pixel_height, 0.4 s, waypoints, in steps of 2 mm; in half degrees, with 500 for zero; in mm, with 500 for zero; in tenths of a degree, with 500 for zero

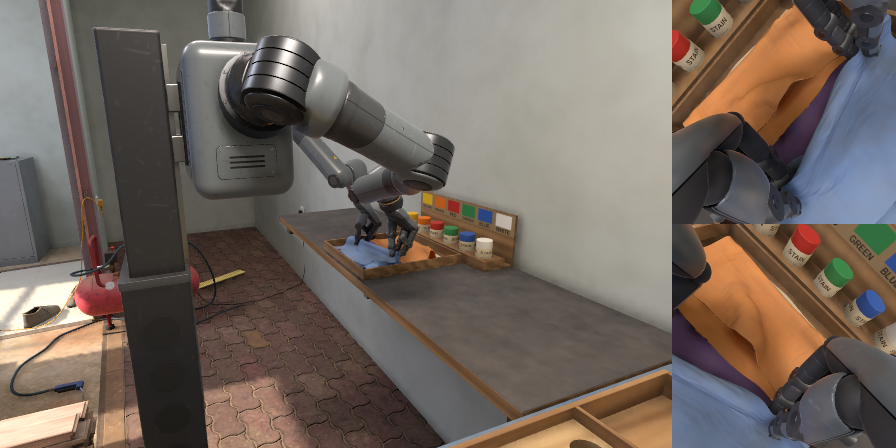R 161 372 1126, -21 97 -12, 85 24 46, 0, tips 15 40 125, 24 54 125, 6 53 126, -14 42 57. L 72 382 1259, -38 92 -6, -91 -39 -12, 0, tips 17 -38 124, 24 -51 125, 6 -49 125, -14 -43 56. Base. Camera 1218, 0 25 97, 100 1 0

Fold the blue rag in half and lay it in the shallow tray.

R394251423500500500525t502485498i501514499m500513498r500497510 L360241418500500500501t503477491i499514494m500510495r500500500
